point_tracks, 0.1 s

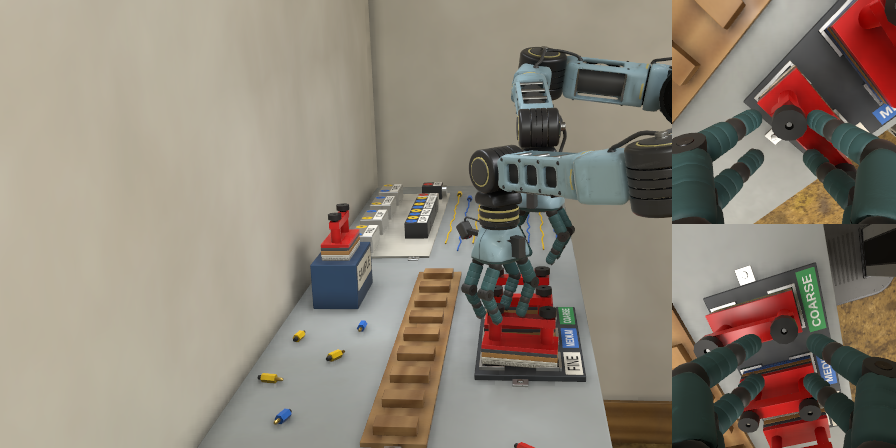R 355 51 1649, 6 97 24, 89 6 -45, 34, tips 18 -25 131, 19 25 131, -19 24 131, -19 -25 131. L 256 131 1463, 6 97 24, 83 -18 52, 34, tips 19 25 131, 19 -25 131, -19 -25 131, -19 24 131. Base. Camera 596, -6 -97 -24
0: (537.7, 184.7, 1.620)
1: (523.0, 250.8, 1.661)
2: (553.5, 253.0, 1.636)
3: (0.018, -0.025, 0.131)
4: (0.019, 0.025, 0.131)
5: (-0.019, 0.024, 0.131)
6: (-0.019, -0.025, 0.131)
10: (498.5, 232.8, 1.434)
11: (512.6, 303.6, 1.477)
12: (487.0, 311.5, 1.449)
13: (0.019, 0.025, 0.131)
14: (0.019, -0.025, 0.131)
15: (-0.019, -0.025, 0.131)
16: (-0.019, 0.024, 0.131)
base: (0.000, 0.000, 0.000)

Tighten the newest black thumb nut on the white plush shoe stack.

0: (537.8, 184.6, 1.620)
1: (523.1, 250.7, 1.661)
2: (553.6, 252.9, 1.636)
10: (501.4, 231.3, 1.441)
11: (507.7, 300.2, 1.493)
12: (499.0, 311.3, 1.446)
13: (0.019, 0.024, 0.131)
15: (-0.019, -0.024, 0.131)
